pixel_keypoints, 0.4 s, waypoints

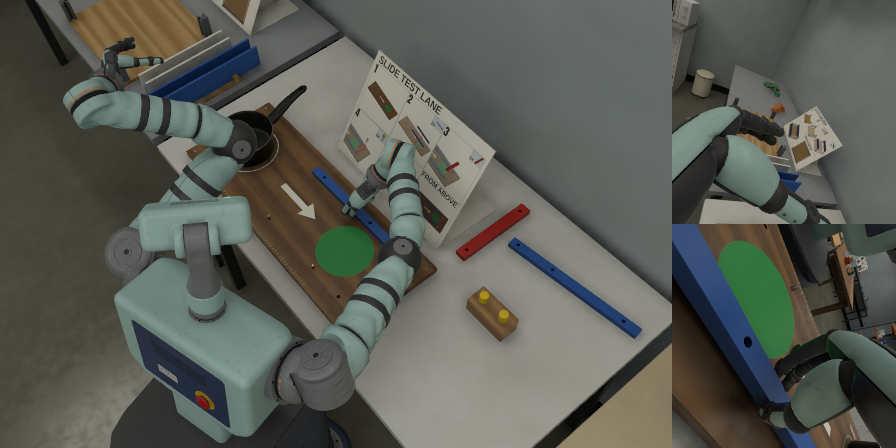R 51 -36 1705, -14 31 94, -79 54 -30, 20, tips 13 22 104, 21 54 106, 5 55 105. L -383 -344 1358, 70 -41 59, 71 49 -50, 81, tips 13 10 103, 18 -89 104, 3 -89 105. Base. Camera 2259, -8 -55 -83

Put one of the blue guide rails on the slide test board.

R529452501523474500515482502t500509498i499493498m500496499 L254267500 B500500500
